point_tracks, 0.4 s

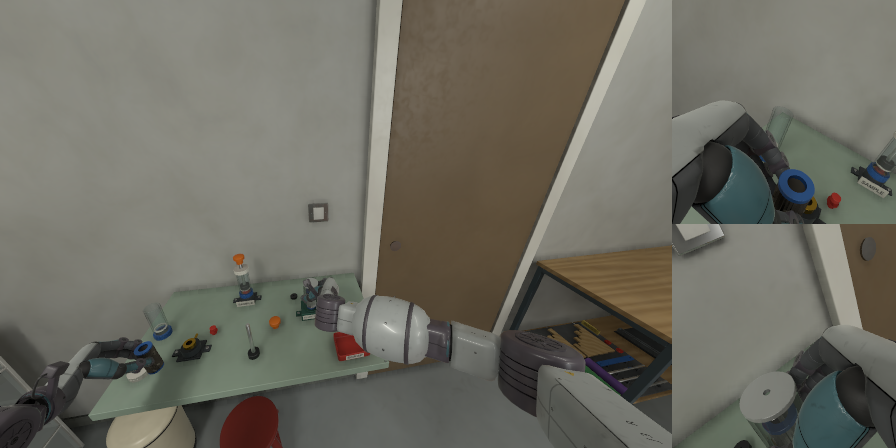R -93 263 864, -63 33 70, 62 -32 71, 50, tips 21 21 153, 30 91 155, 6 92 154. L -504 342 580, 47 32 82, 79 27 -55, 28, tips 21 -31 153, 30 -82 154, 6 -78 154. Camera 707, 0 -91 -42
0: (329.9, 287.1, 0.780)
1: (304.3, 296.1, 0.840)
2: (317.0, 286.3, 0.889)
3: (0.021, 0.021, 0.153)
4: (0.030, 0.091, 0.155)
5: (0.006, 0.092, 0.154)
10: (74.4, 364.0, 0.482)
11: (143.4, 360.4, 0.567)
12: (137.7, 349.4, 0.594)
13: (0.021, -0.031, 0.153)
14: (0.030, -0.082, 0.154)
15: (0.006, -0.078, 0.154)

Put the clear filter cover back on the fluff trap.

0: (329.2, 287.5, 0.783)
1: (305.8, 296.4, 0.848)
2: (315.7, 288.7, 0.887)
3: (0.022, 0.036, 0.150)
4: (0.029, 0.082, 0.153)
5: (0.005, 0.085, 0.153)
10: (74.3, 364.0, 0.482)
11: (142.5, 358.7, 0.571)
12: (138.6, 351.1, 0.590)
13: (0.023, -0.046, 0.150)
14: (0.030, -0.072, 0.151)
15: (0.006, -0.072, 0.152)
